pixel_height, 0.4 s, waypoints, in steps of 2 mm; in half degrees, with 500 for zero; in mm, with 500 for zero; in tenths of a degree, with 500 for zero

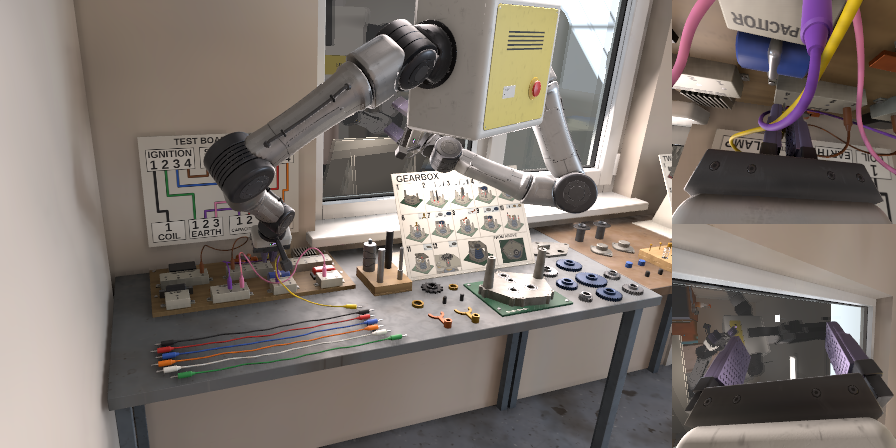R 165 226 1446, -75 -48 46, 10 -76 -64, 94. L -167 574 1301, -18 84 52, -94 0 -33, 9. Base. Camera 1411, 1 35 94, 100 -3 0

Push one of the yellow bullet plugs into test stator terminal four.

R394116592500499499500 L266254417500500500491 B500500500
